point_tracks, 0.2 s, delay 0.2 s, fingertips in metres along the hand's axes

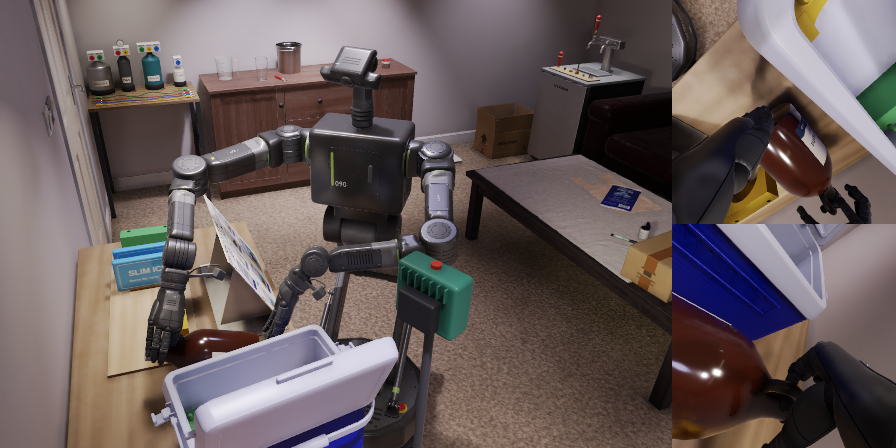R -400 292 1333, -30 86 42, 17 48 -86, 69, tips 16 -23 119, 21 29 93, 4 93 125, -12 94 121, -27 94 107. L -210 245 1362, -93 30 -22, -16 -84 -51, 27, tips 35 -107 76, 25 -144 96, 5 -154 102, -18 -145 97, -40 -123 85. Base. Camera 1817, 0 -87 -49
0: (175.9, 305.6, 1.282)
1: (168.6, 333.5, 1.371)
2: (165.3, 358.6, 1.294)
3 thumb: (0.016, -0.023, 0.119)
4 index: (0.021, 0.029, 0.093)
5 middle: (0.004, 0.093, 0.125)
6 ring: (-0.012, 0.094, 0.121)
7 little: (-0.027, 0.094, 0.107)
10: (295.3, 307.1, 1.388)
11: (246.5, 316.3, 1.350)
12: (251.0, 330.8, 1.374)
13 thumb: (0.035, -0.107, 0.076)
14 index: (0.025, -0.144, 0.096)
15 middle: (0.005, -0.154, 0.102)
16 ring: (-0.018, -0.145, 0.097)
17 little: (-0.040, -0.123, 0.085)
base: (0.000, 0.000, 0.000)

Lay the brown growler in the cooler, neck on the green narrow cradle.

0: (178.9, 302.7, 1.281)
1: (171.2, 330.8, 1.370)
2: (168.2, 356.0, 1.292)
4 index: (0.018, 0.032, 0.095)
5 middle: (0.004, 0.094, 0.125)
6 ring: (-0.012, 0.093, 0.121)
7 little: (-0.028, 0.096, 0.107)
10: (288.5, 305.2, 1.379)
11: (238.9, 312.9, 1.342)
12: (243.2, 327.8, 1.367)
13 thumb: (0.053, -0.105, 0.074)
14 index: (0.027, -0.144, 0.097)
17 little: (-0.039, -0.122, 0.086)
base: (-0.001, 0.000, 0.001)
